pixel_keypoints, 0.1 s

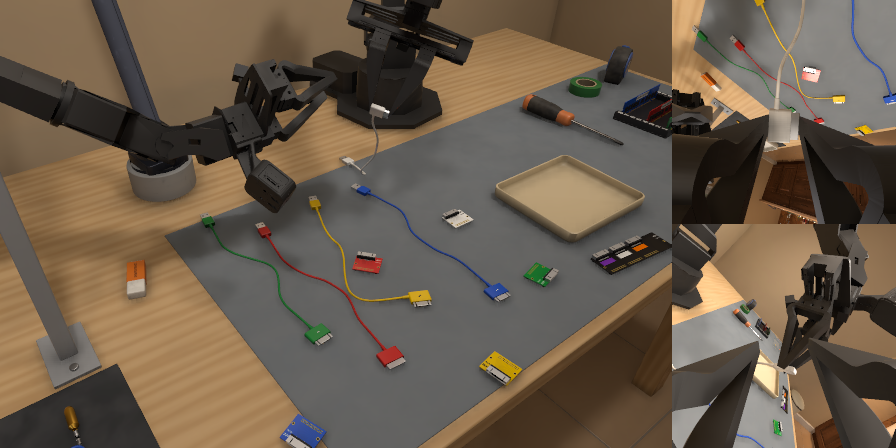R -15 -161 679, 83 -38 42, 30 -35 -89, 39. L 57 -147 692, -34 93 15, 94 35 -3, 23. Camera 498, -1 -79 -61

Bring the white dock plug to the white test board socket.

R397344500480320500494279500 L570168527545312510521297506
